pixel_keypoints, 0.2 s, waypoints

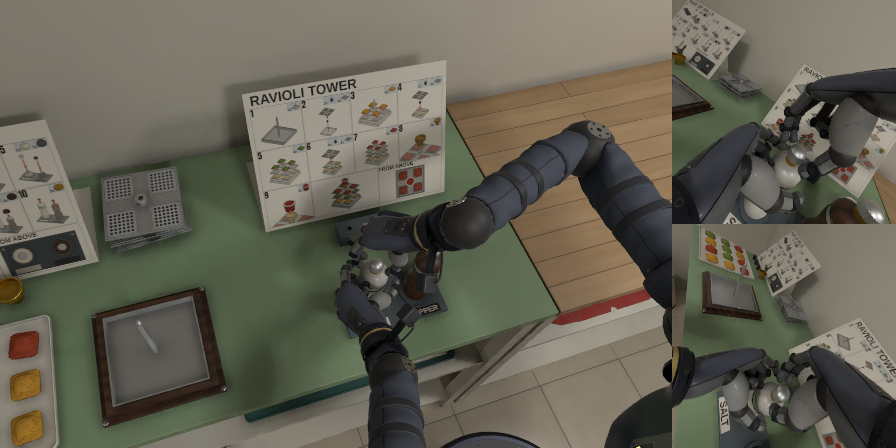R 69 70 939, -7 52 85, -91 -39 16, 36, tips 15 22 124, 24 72 125, 6 73 125, -10 40 66, -21 39 60. L 67 90 976, 37 -43 82, 89 42 -18, 45, tips 15 -6 124, 15 -87 125, 7 -44 70, -10 -41 63, -22 -39 57. Base. Camera 1015, 7 -52 -85

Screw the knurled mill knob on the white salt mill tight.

R549506500554570500523548501t500500500i500500500m500500500r500500500l500500500 L513629500551583501521562500t500501500i500500500m499500504r500501503l500500502
